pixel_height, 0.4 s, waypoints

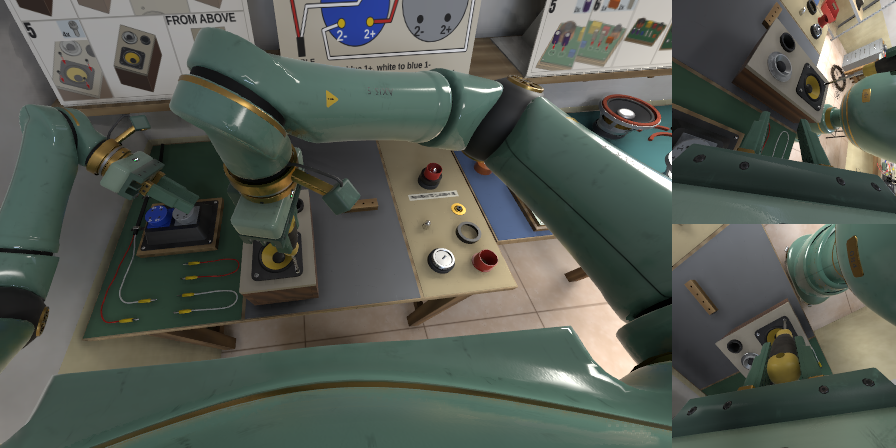R -71 324 174, 1 100 0, -15 0 -99, 31. L -299 412 295, 72 67 -19, 27 -52 -81, 40. Base. Head -5 59. Camera 598, 0 86 51, 100 0 0

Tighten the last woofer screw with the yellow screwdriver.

R286230279501453500469 L187201186500501500500 B500501500 E503499
